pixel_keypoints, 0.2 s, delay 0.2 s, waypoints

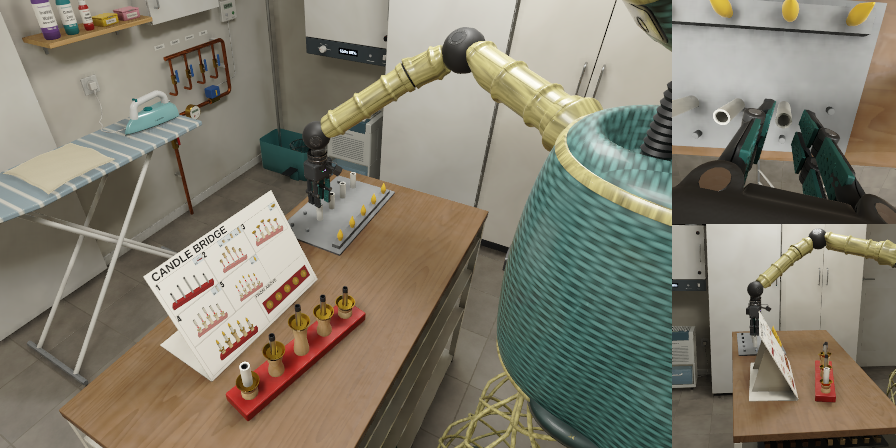R -56 -88 1540, 2 80 61, -69 45 -57, 32. Base. Camera 947, -1 -80 -60

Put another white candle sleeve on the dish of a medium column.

R482429515488469514478478514 B500500500
